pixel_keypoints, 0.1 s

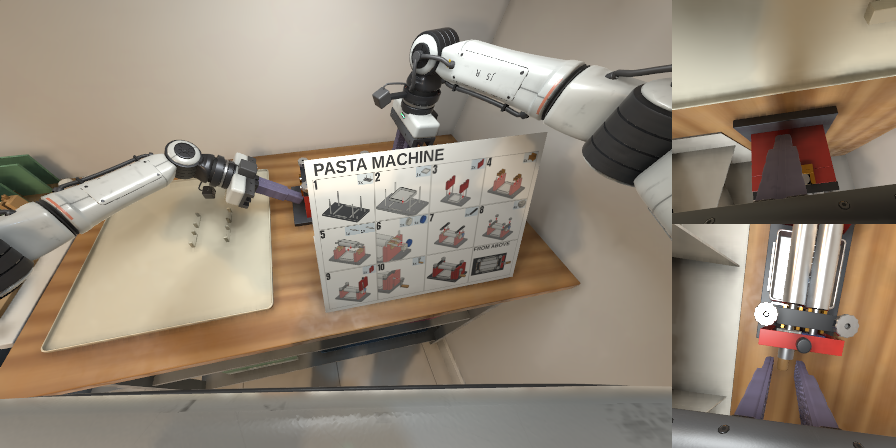R 153 -130 597, -4 61 79, -18 -78 60, 30. L -102 -69 614, 81 23 54, -18 -78 60, 0. Base. Camera 490, 0 -61 -80

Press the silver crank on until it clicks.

R571358500 B500500500
